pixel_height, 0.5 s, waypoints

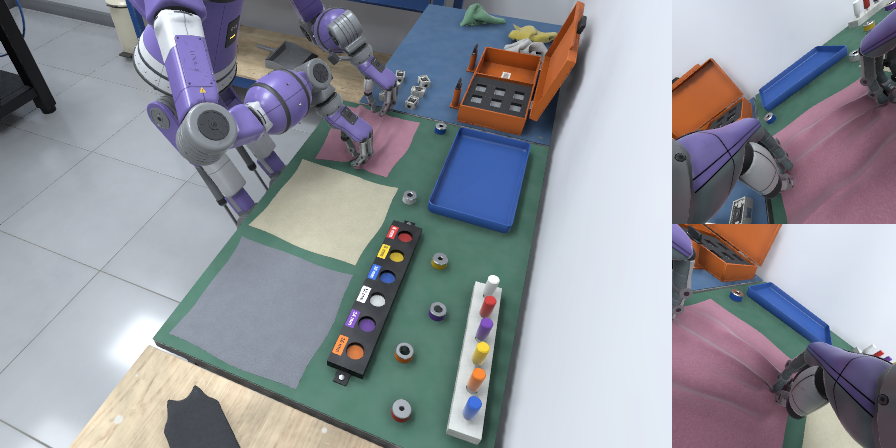R 47 716 900, 0 100 0, 92 0 -39, 0, tips 18 47 121, 26 58 125, 5 58 125, -12 53 122. L 114 704 1084, 1 100 0, -92 1 39, 6, tips 14 -37 124, 22 -58 126, 4 -58 126, -12 -57 122. Base. Camera 731, 0 73 68, 100 0 0

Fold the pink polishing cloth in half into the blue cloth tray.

R354156013500500501500t501525485i494480491m500489495r500500500 L373108028499500498522t501514501i499488499m500488499r500486500 B500500500
